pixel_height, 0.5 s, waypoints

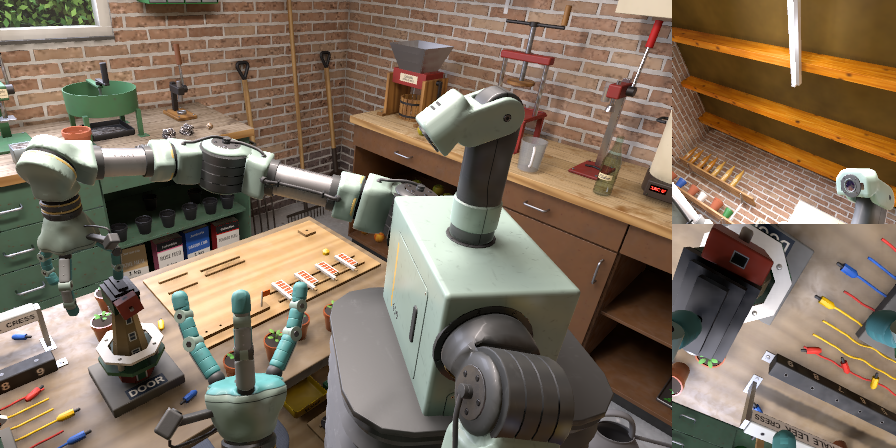R -436 539 712, 0 100 0, -74 0 -68, 111, tips 0 -64 146, 55 32 147, -55 32 146. L -90 339 436, -11 -83 55, 16 -56 -81, 142, tips 0 82 147, 71 -41 147, -71 -41 147. Base. Camera 813, 2 48 88, 100 -5 0

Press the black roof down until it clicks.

R083295252500500500501t500500500i500501500m499500500 L242297475500500500500 B500500500
